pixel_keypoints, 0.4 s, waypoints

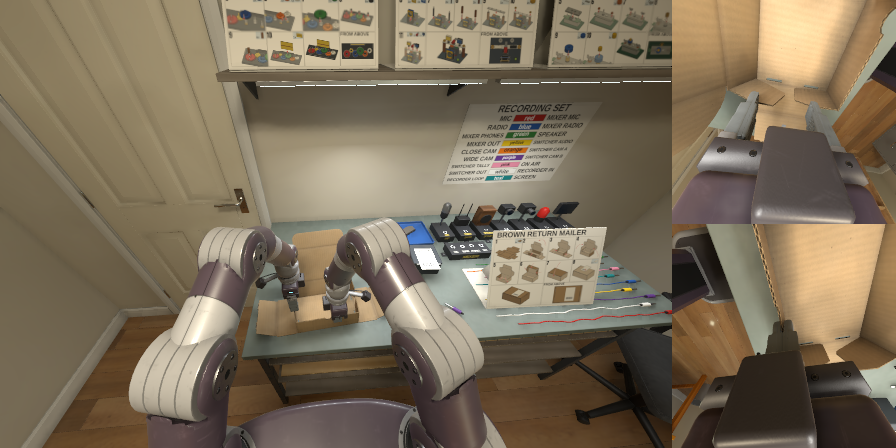R 4 318 763, 0 78 63, -15 -62 77, 3. L -148 261 791, 0 76 64, 17 64 -75, 69. Base. Head -5 40. Camera 793, 0 -77 -64

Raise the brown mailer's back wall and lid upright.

R500608504501640509500635499 L453590485458636489457606481 B500500500
